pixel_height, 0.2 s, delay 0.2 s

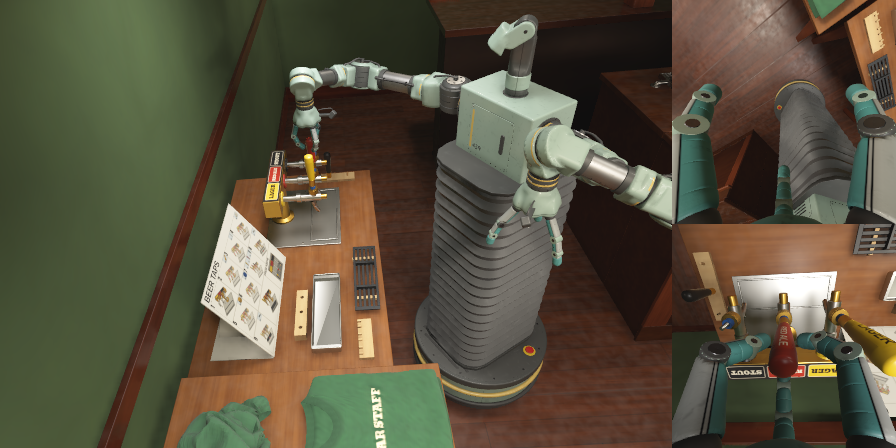R -163 877 1469, -1 100 1, -52 1 -85, 35, tips 0 -26 146, 22 13 147, -22 13 146. L 371 753 797, 0 100 0, -100 0 4, 142, tips 0 82 147, 71 -41 147, -71 -41 147. Base. Camera 1204, -5 65 76, 100 8 0

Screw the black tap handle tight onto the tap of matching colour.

R308130378500491500507t500496500i503502500m497502500 L527237450 B500500500
